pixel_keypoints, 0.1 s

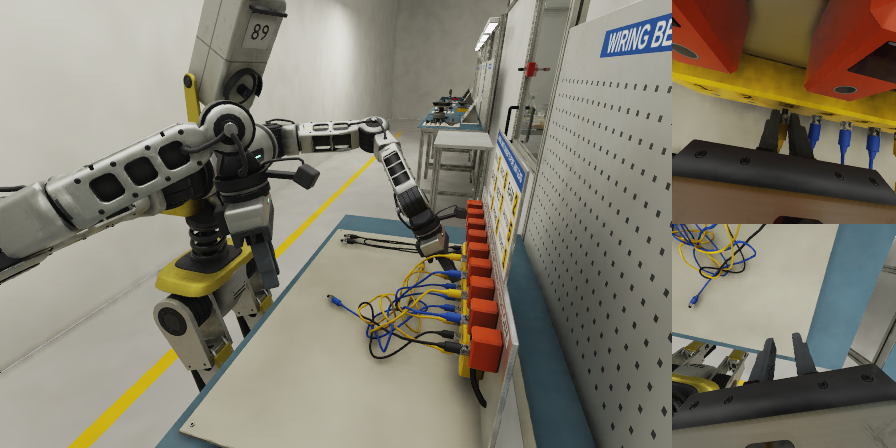R -93 71 531, 19 90 39, 13 37 -92, 24. L 289 125 914, 51 84 17, -30 36 -88, 14. Base. Camera 530, 0 -92 -38

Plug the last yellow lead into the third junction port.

R411456500 L596514498619578503619572491 B500500500
